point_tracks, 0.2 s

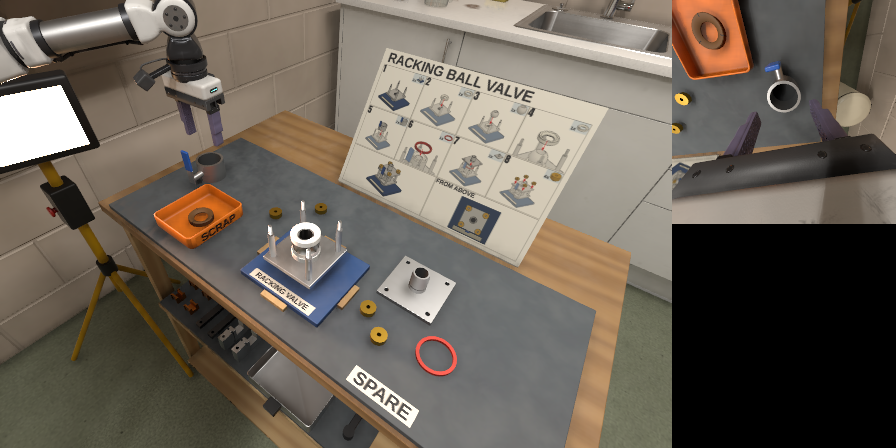R -278 -190 745, -4 73 69, -85 -38 35, 69. Camera 504, 5 -73 -69
0: (189.3, 74.6, 0.663)
1: (218.5, 138.9, 0.730)
2: (187.8, 126.4, 0.761)

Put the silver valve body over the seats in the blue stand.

0: (192.7, 88.6, 0.681)
1: (220.8, 150.1, 0.747)
2: (190.7, 137.5, 0.779)
